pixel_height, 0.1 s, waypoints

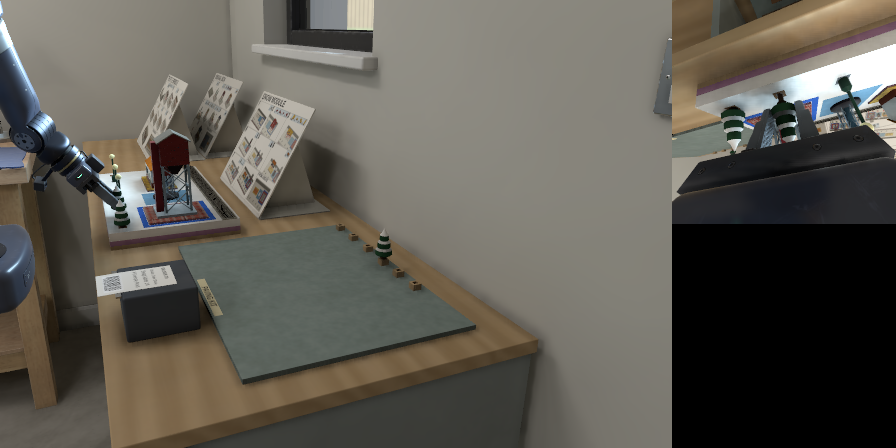R -489 381 1216, 59 76 26, -40 -1 92, 32. Base. Camera 452, 0 33 94, 100 -1 0

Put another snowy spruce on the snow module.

R116204066500500499494 B500500500
